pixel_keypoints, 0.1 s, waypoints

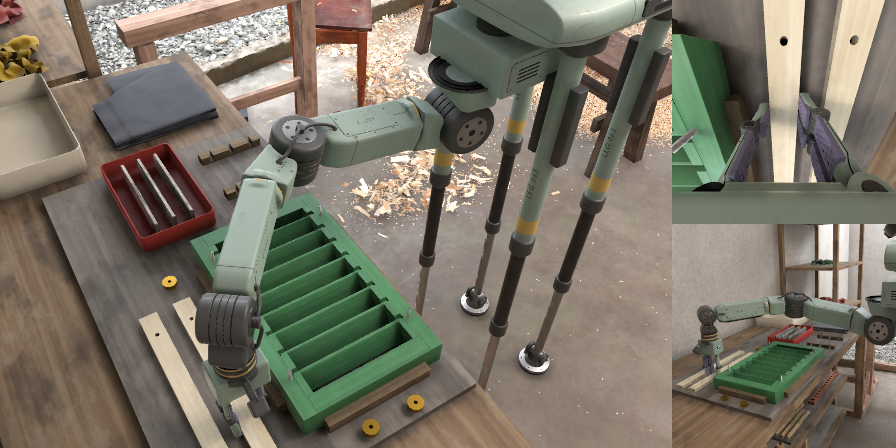R -144 302 1036, 1 71 70, -85 37 -37, 33. Base. Camera 981, 0 -71 -71

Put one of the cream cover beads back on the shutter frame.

R399705484413764479402773491 B500500500
